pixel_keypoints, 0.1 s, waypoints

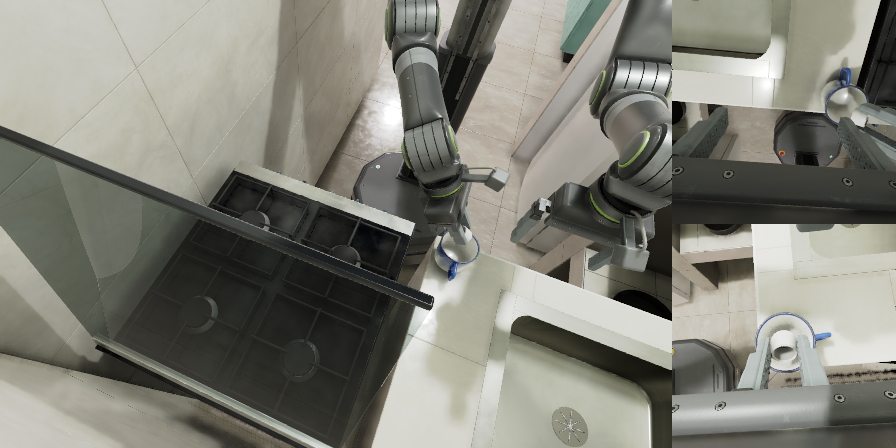R 234 13 667, 46 61 65, -39 79 -47, 25. L 344 38 563, -4 49 87, -92 -35 16, 110. Camera 748, 4 -49 -87

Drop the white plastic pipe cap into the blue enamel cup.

R607451515626502512622527516 L770474500676512500760557500
